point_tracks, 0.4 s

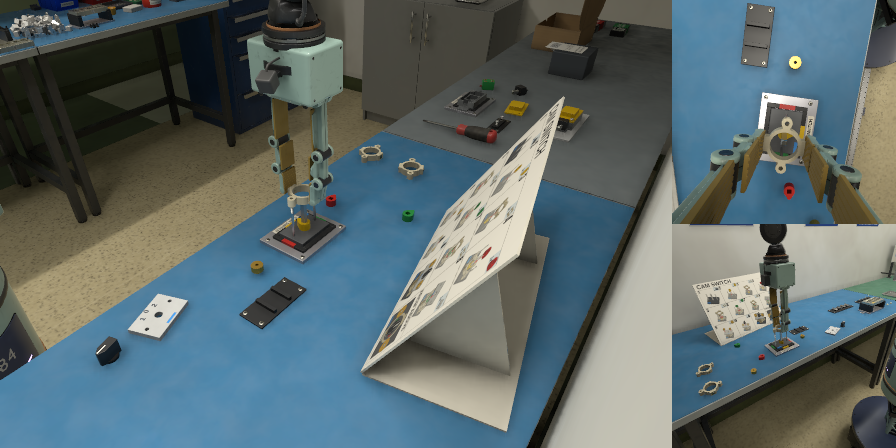R -58 -69 836, 0 81 59, -80 -35 49, 53. Base. Camera 553, -1 -81 -59
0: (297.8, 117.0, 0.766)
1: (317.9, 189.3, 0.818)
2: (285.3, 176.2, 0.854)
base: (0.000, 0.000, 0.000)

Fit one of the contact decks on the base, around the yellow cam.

0: (298.5, 136.9, 0.785)
1: (317.9, 205.6, 0.839)
2: (287.4, 192.7, 0.873)
